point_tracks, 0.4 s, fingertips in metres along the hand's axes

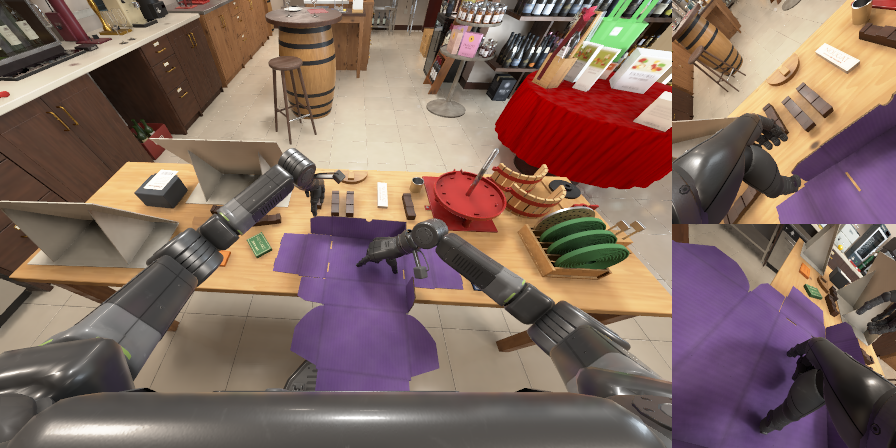R 130 140 718, 0 62 78, -98 -15 12, 72, tips 15 -12 123, 15 106 124, 7 43 74, -10 40 66, -21 39 60. L -62 -60 750, 0 74 67, -17 66 -73, 56, tips 15 -12 124, 21 -82 125, 4 -83 125, -12 -83 122, -28 -85 109. Base. Head 0 52. Camera 1465, 0 -62 -79
0: (381.8, 246.5, 0.624)
1: (390.1, 269.1, 0.713)
2: (361.4, 264.1, 0.724)
3 thumb: (0.015, -0.012, 0.123)
4 index: (0.015, 0.106, 0.124)
5 middle: (0.007, 0.043, 0.074)
6 ring: (-0.010, 0.040, 0.066)
7 little: (-0.021, 0.039, 0.060)
10: (314.3, 173.1, 0.670)
11: (313.7, 212.1, 0.722)
12: (319.1, 198.4, 0.778)
13 thumb: (0.015, -0.012, 0.124)
14 index: (0.021, -0.082, 0.125)
15 middle: (0.004, -0.083, 0.125)
16 ring: (-0.012, -0.083, 0.122)
17 little: (-0.028, -0.085, 0.109)
base: (0.000, 0.000, 0.000)
head: (0.000, 0.900)

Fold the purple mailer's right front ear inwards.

0: (381.0, 248.8, 0.632)
1: (389.4, 270.9, 0.720)
2: (360.9, 265.9, 0.732)
3 thumb: (0.015, -0.013, 0.123)
4 index: (0.016, 0.105, 0.124)
7 little: (-0.021, 0.039, 0.059)
10: (309.2, 169.4, 0.692)
11: (314.3, 207.8, 0.741)
12: (312.8, 195.2, 0.799)
13 thumb: (0.015, -0.011, 0.124)
